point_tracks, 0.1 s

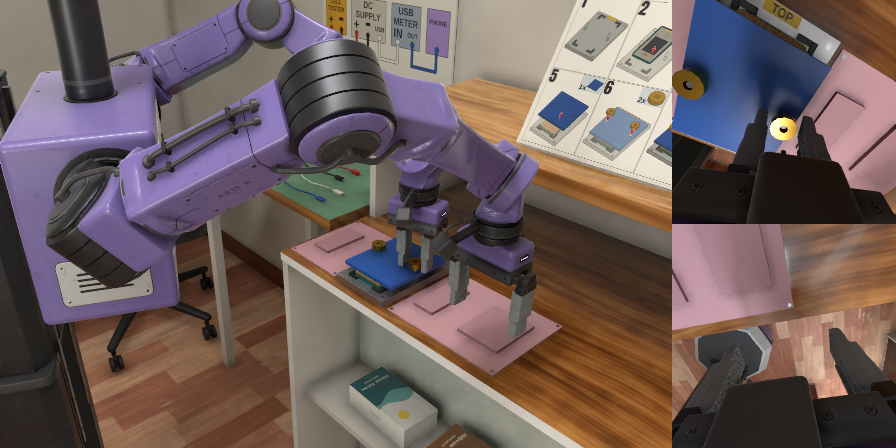R 215 123 920, 1 88 47, 64 35 -68, 94. L 144 66 1165, 1 88 47, 84 25 -49, 35. Base. Camera 654, -2 -89 -46
0: (494.3, 235.5, 0.864)
1: (455.1, 292.1, 0.959)
2: (518.9, 327.5, 0.881)
10: (417.6, 199.9, 1.109)
11: (428.2, 263.9, 1.151)
12: (401.0, 255.6, 1.178)
base: (0.000, 0.000, 0.000)

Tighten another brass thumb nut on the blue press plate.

0: (494.2, 235.5, 0.864)
1: (455.1, 292.1, 0.959)
2: (518.9, 327.5, 0.881)
10: (417.5, 199.6, 1.110)
11: (429.6, 261.0, 1.160)
12: (399.2, 257.9, 1.171)
